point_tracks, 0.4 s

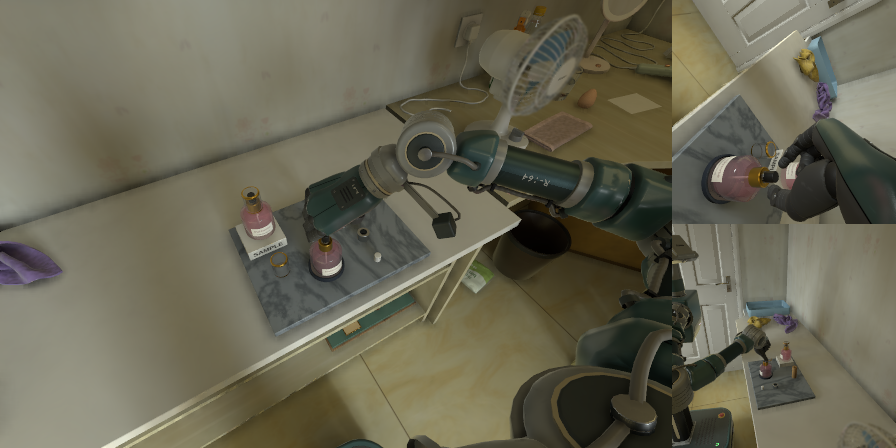R -19 14 530, -25 32 91, -85 37 -37, 12, tips 15 28 124, 15 66 126, 7 44 70, -10 41 63, -22 40 57. Camera 542, 0 -64 -77
0: (343.4, 204.7, 0.421)
1: (331.6, 227.5, 0.536)
2: (315.4, 234.7, 0.525)
3: (0.015, 0.028, 0.124)
4: (0.015, 0.066, 0.126)
5: (0.007, 0.044, 0.070)
6: (-0.010, 0.041, 0.063)
7: (-0.022, 0.040, 0.057)

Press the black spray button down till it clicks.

0: (354.1, 194.7, 0.418)
1: (339.9, 219.8, 0.533)
2: (323.7, 227.0, 0.521)
5: (0.006, 0.044, 0.073)
6: (-0.010, 0.040, 0.065)
7: (-0.021, 0.039, 0.059)
